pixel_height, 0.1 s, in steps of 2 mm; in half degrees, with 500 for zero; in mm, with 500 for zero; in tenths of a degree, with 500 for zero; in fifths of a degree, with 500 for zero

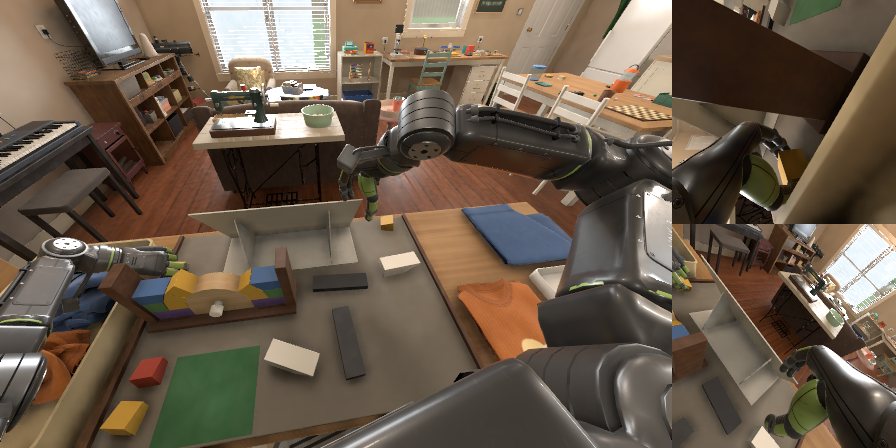R 47 309 367, 0 100 -1, -50 1 87, 63, tips 15 8 124, 24 85 125, 7 86 125, -10 40 66, -21 39 60. L -482 567 374, 1 86 51, -100 0 2, 40, tips 15 -18 124, 24 -73 125, 7 -72 125, -10 -40 62, -21 -39 56. Base. Head -20 45. Camera 1387, 0 71 71, 100 0 0

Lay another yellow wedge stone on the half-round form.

R357203539500500500501t500499500i500501500m500500500r500500499l500500500 L172268410500500500486t501481496i499508498m499510497r500500498l500500498
